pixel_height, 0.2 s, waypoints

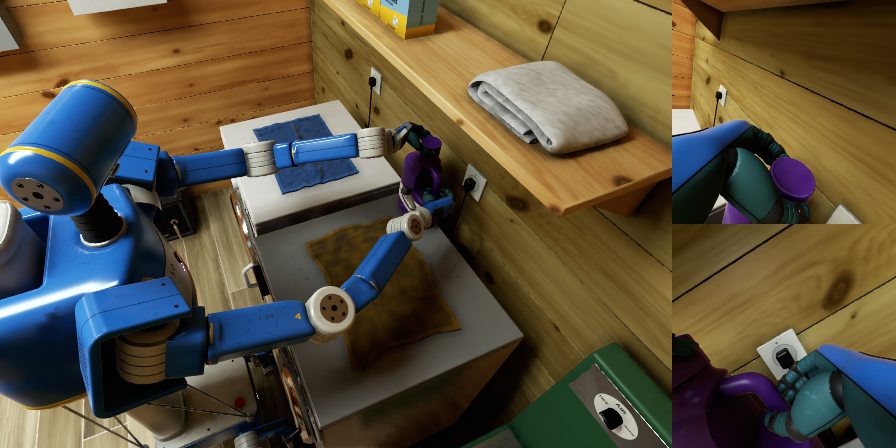R 286 780 816, 7 30 95, 100 0 -7, 20, tips 15 30 124, 21 65 125, 5 65 126. L 259 665 884, 86 51 1, 1 -1 -100, 50, tips 13 -14 124, 21 -79 125, 3 -79 125. Base. Camera 942, -1 75 66, 100 1 0

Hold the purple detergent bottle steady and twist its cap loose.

R435190164500500500485t500509498i500495499m500495498 L429143284501468499485t505470493i499520496m501511498 B500500500
